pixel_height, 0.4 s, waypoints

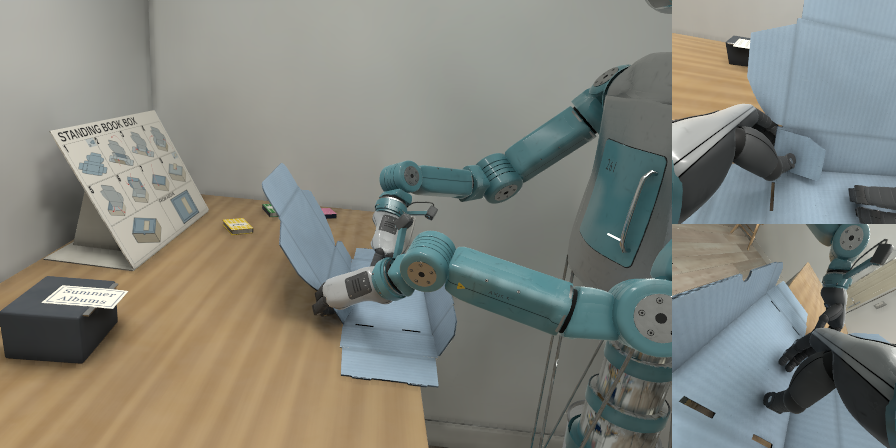R 114 421 907, -18 98 2, -19 -1 -98, 47, tips 15 16 124, 21 78 125, 4 77 126. L 42 404 778, -3 67 74, 95 -20 23, 13, tips 15 -39 121, 20 -68 124, 4 -66 124. Base. Camera 439, 3 32 95, 100 -8 0

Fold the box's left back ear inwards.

R375286006501500499499t501500501i501501501 L340305035499501493547t501532503i501481501m500485501 B500500500
